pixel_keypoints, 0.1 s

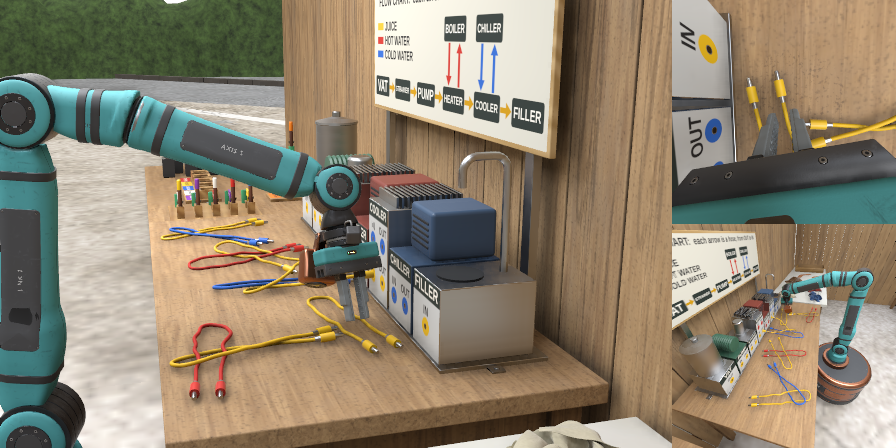R 37 158 1357, 17 98 -10, -90 12 -43, 18. Base. Camera 536, -1 -97 -24

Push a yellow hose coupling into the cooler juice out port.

R511556496
